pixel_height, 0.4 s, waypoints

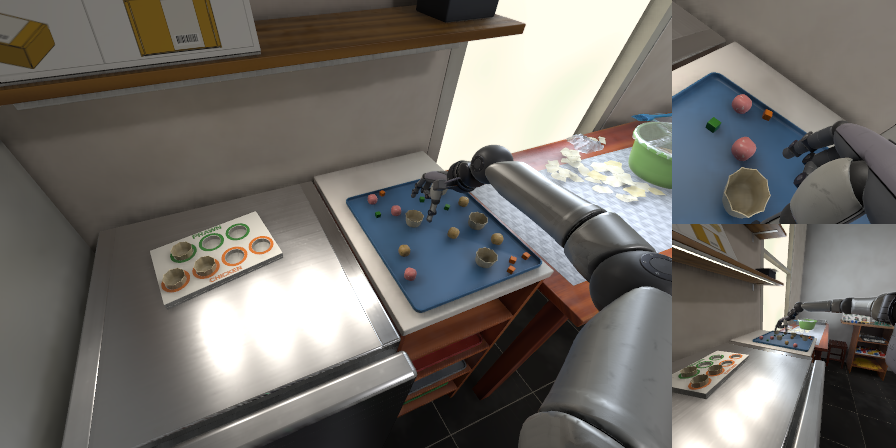R 201 498 563, -25 97 -6, -25 0 97, 50, tips 12 -4 105, 13 82 106, 5 36 62, -8 34 55. Base. Camera 562, 0 71 71, 100 0 0

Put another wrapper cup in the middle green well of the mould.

R414215031500500500475t500518500i500482500m500500500r500500500 B500500500
